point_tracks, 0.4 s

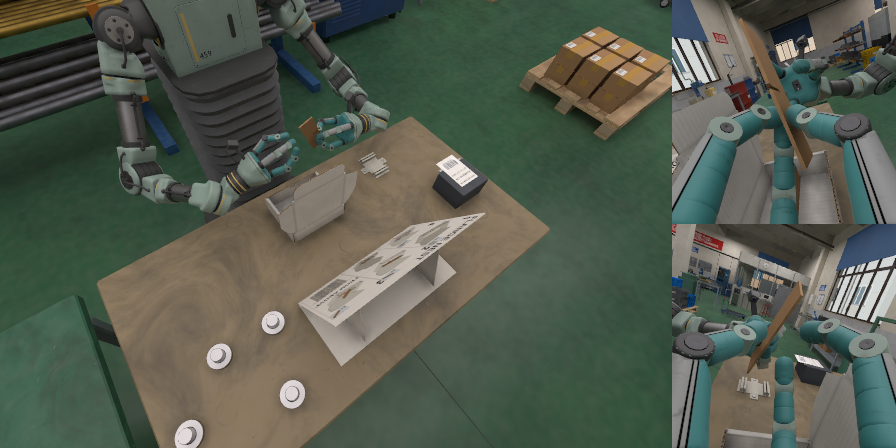R -120 -207 824, 80 -60 3, 59 77 -24, 32, tips 0 -24 147, 20 12 147, -21 12 147. L -47 -242 883, -73 39 -56, -59 -77 24, 0, tips 0 10 146, 5 -3 146, -6 -3 145. Base. Camera 846, 4 -52 -85
0: (251.6, 170.7, 0.820)
1: (283.5, 136.2, 0.830)
2: (294.5, 150.5, 0.817)
3: (0.000, -0.024, 0.147)
4: (0.020, 0.012, 0.147)
5: (-0.021, 0.012, 0.147)
10: (348.8, 126.6, 0.950)
11: (316.2, 133.5, 0.885)
12: (320.3, 138.6, 0.881)
13: (0.000, 0.010, 0.146)
14: (0.005, -0.003, 0.146)
15: (-0.006, -0.003, 0.145)
base: (0.000, 0.000, 0.000)

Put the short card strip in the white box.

0: (262.8, 164.3, 0.823)
1: (293.8, 129.5, 0.832)
2: (305.2, 143.5, 0.820)
4: (0.021, 0.012, 0.147)
10: (348.9, 126.7, 0.950)
11: (315.5, 132.7, 0.886)
12: (321.0, 139.5, 0.880)
13: (0.000, -0.005, 0.137)
14: (-0.012, 0.007, 0.132)
15: (0.012, 0.008, 0.132)
